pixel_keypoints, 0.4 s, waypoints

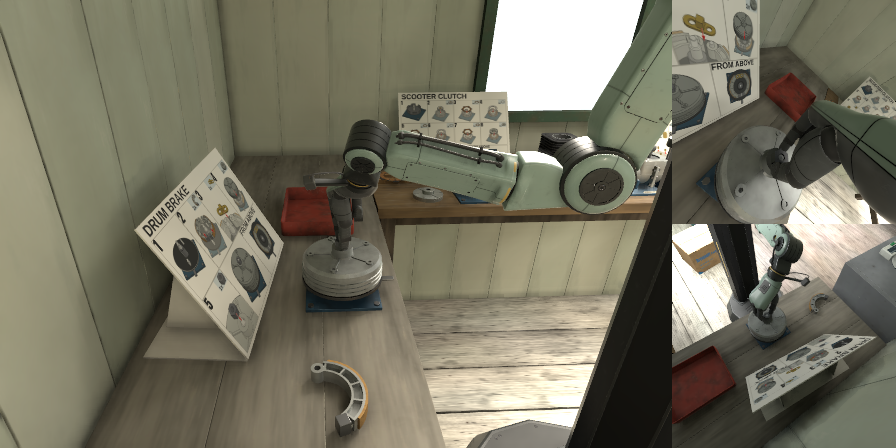R 13 27 918, 1 89 45, -18 -44 88, 10, tips 20 35 149, 21 76 150, 8 53 88, -14 49 78. Camera 575, 0 -89 -45

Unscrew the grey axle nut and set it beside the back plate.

R506438500508520508503515493t502525492i504475491m500500493r500500496
